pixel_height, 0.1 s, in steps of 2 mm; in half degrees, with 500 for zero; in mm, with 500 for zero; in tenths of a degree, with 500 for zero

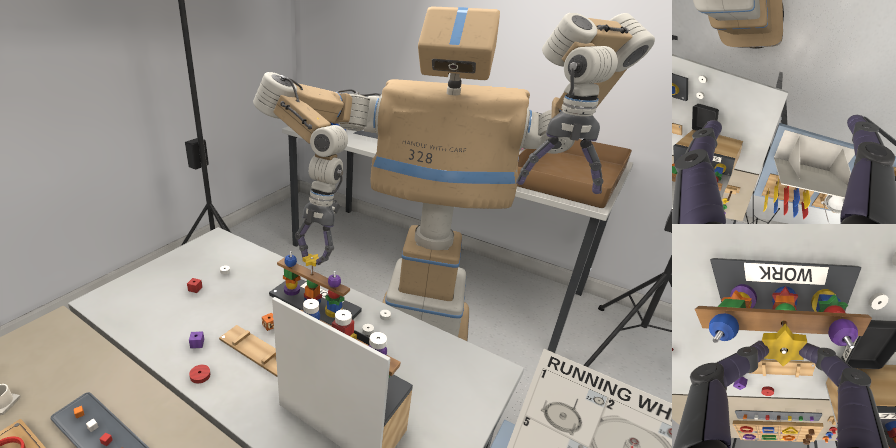R -54 669 1008, -15 97 -20, 80 0 -59, 29, tips 0 -23 145, 0 23 146. L 470 392 880, -1 100 -3, 96 0 -28, 126, tips 0 75 146, 0 -74 147. Base. Camera 1630, 1 49 87, 100 -1 0

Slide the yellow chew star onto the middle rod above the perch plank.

R311265466500500500486t500513496i500481494 L558182619 B500500500
